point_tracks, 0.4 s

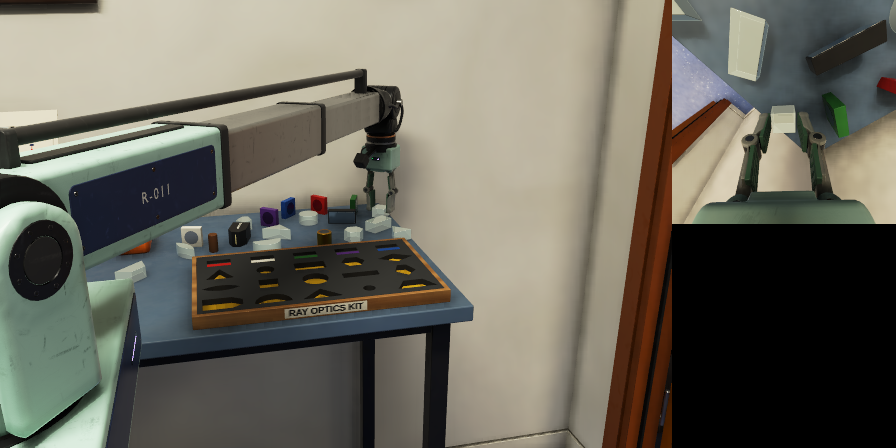R 100 -44 1451, 2 95 32, -88 -14 45, 34. Base. Camera 462, -2 -94 -33
0: (379.9, 150.7, 1.412)
1: (390.9, 204.8, 1.439)
2: (368.7, 201.8, 1.464)
base: (0.000, 0.000, 0.000)

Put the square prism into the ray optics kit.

0: (379.2, 146.1, 1.404)
1: (383.1, 199.7, 1.439)
2: (374.8, 198.6, 1.448)
